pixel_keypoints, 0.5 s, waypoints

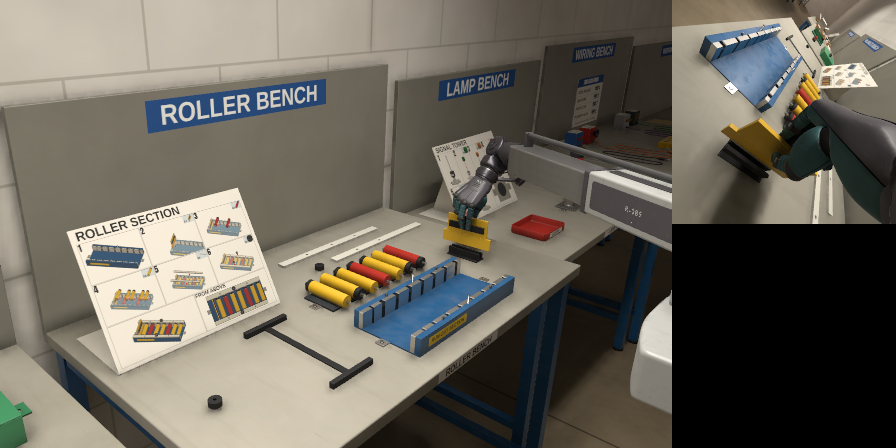R 374 2 1705, -15 87 47, -69 25 -68, 7, tips 15 33 122, 24 55 121, 7 56 123, -8 29 71, -17 30 62. Base. Camera 704, 1 -94 -35

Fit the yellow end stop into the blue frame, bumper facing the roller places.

R636431473630487474624489479t502516494i498493498m499493496r500499493l500501496 B500500500
